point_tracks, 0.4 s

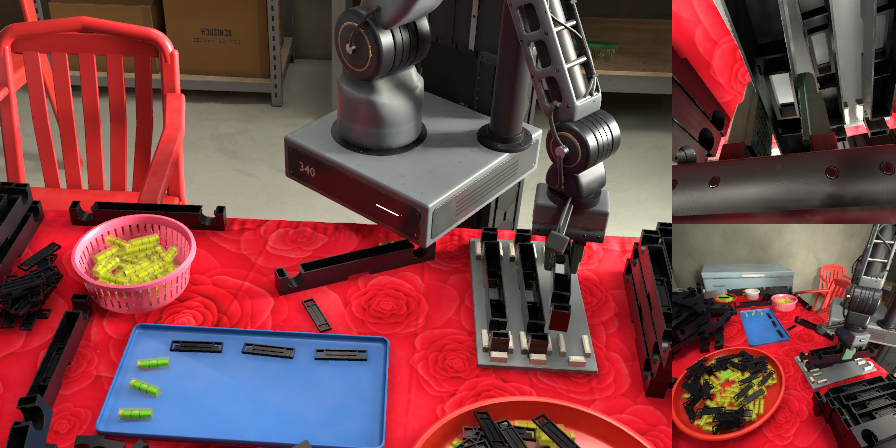R 316 47 1255, 0 82 58, -98 -12 17, 23. Base. Camera 866, 0 -81 -58
0: (573.9, 184.6, 1.186)
1: (576.5, 258.6, 1.252)
2: (545.1, 254.7, 1.259)
base: (0.000, 0.000, 0.000)

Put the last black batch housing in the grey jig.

0: (583.4, 189.5, 1.202)
1: (577.7, 260.8, 1.270)
2: (563.3, 260.1, 1.272)
